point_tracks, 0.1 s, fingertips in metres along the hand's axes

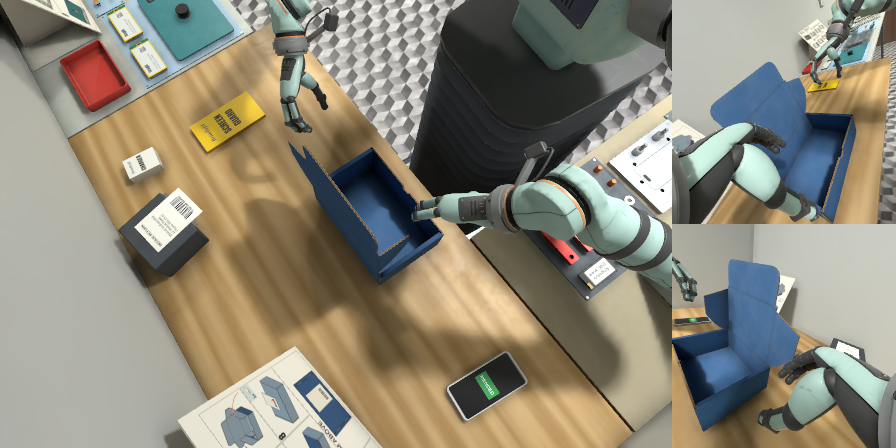R -41 -207 806, 50 55 67, -54 80 -26, 46, tips 13 10 105, 18 69 106, 4 69 105. L 178 -23 686, 0 6 100, 100 -5 0, 75, tips 12 4 104, 18 -83 105, 3 -83 105. Base. Camera 841, -5 -32 -95
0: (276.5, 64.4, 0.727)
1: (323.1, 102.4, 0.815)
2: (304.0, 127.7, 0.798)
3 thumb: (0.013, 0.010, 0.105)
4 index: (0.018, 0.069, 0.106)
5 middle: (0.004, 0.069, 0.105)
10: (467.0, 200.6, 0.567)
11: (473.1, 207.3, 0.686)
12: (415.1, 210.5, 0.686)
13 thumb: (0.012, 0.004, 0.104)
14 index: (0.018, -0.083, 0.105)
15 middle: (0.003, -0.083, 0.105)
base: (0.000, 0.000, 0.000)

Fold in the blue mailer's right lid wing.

0: (260.9, 57.3, 0.740)
1: (311.8, 99.0, 0.816)
2: (288.8, 122.9, 0.800)
3 thumb: (0.013, 0.008, 0.105)
4 index: (0.018, 0.070, 0.106)
10: (453.4, 183.0, 0.591)
11: (464.1, 203.8, 0.707)
12: (407.3, 201.2, 0.710)
13 thumb: (0.013, 0.004, 0.104)
14 index: (0.017, -0.083, 0.105)
